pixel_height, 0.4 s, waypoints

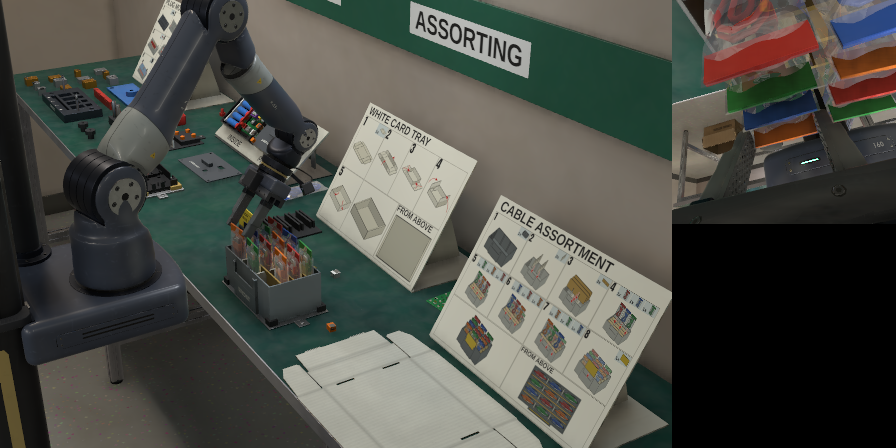R -197 859 1749, -51 78 -36, 56 -2 -83, 55. Base. Camera 1000, 0 44 90, 100 0 0

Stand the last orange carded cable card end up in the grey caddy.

R240227138500500500498 B500499500
